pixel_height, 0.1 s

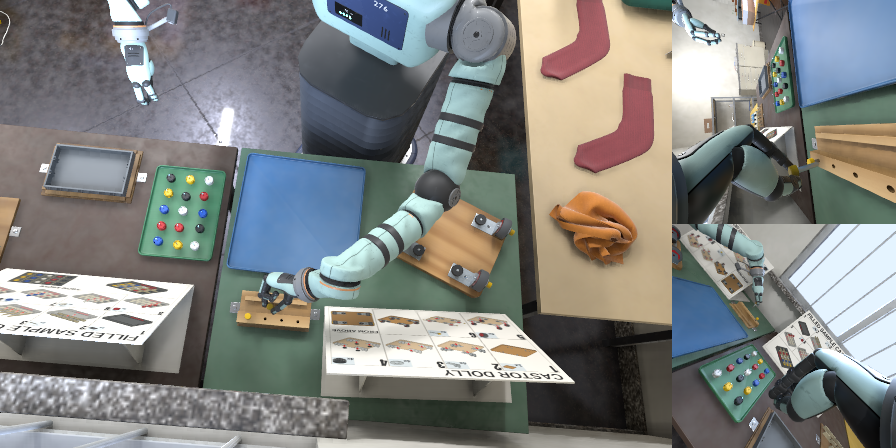R -335 854 565, 0 99 -17, 6 -17 -98, 0, tips 9 36 102, 19 38 104, 2 42 106. L -79 958 149, -36 77 -53, 81 -2 -58, 4, tips 13 -26 104, 13 -48 106, 6 -37 55. Base. Camera 1065, 6 94 32, 100 -6 0

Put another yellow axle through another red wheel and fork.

R151097212500500500500t500500500i500499500m501499499 L283288114508507485496t501493498i501506498m500500501 B500500500
